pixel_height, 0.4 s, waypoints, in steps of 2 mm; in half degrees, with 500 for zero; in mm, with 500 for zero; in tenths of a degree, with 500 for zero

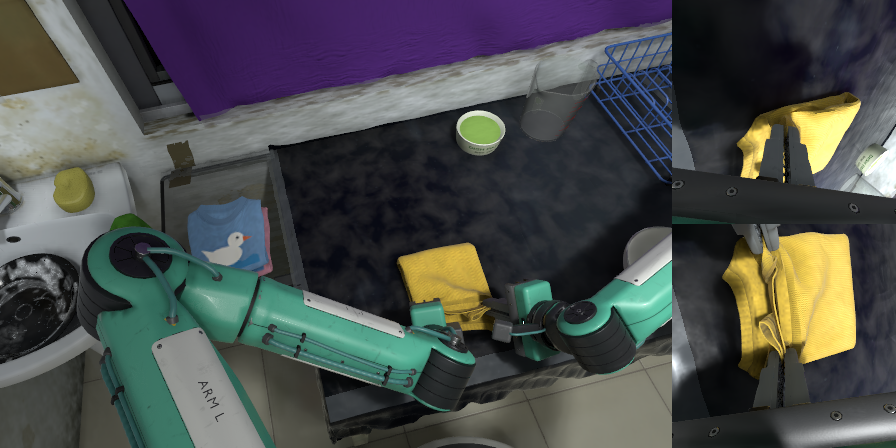R 227 743 285, -34 79 51, -16 -58 80, 4. L 114 744 265, 8 79 60, -16 -59 79, 3. Base. Camera 1536, -5 85 53, 100 6 0

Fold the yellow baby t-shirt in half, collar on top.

R491305397491500498511 L426317397490500498513 B500500500
